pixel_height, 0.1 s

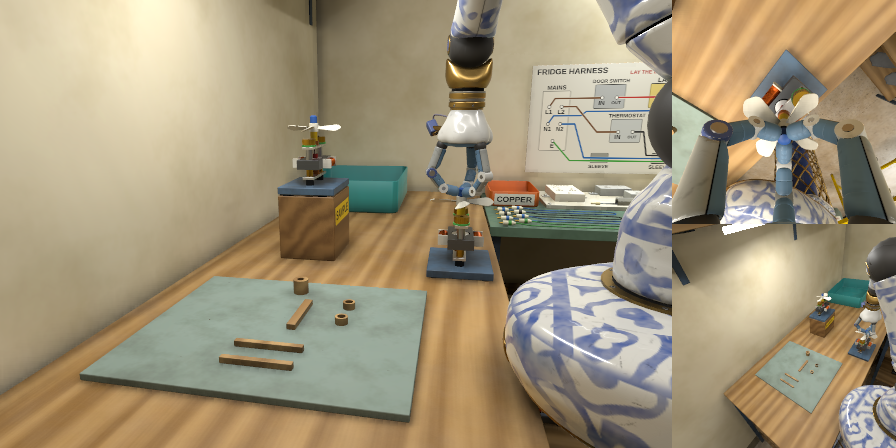R 219 158 844, -1 100 1, 100 1 -5, 9, tips 0 -12 131, 11 5 131, -11 6 131. Base. Camera 290, 0 24 97, 100 1 0

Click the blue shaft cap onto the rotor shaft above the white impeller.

R461196131500500500491t500508495i488494492m512493491 B500500500
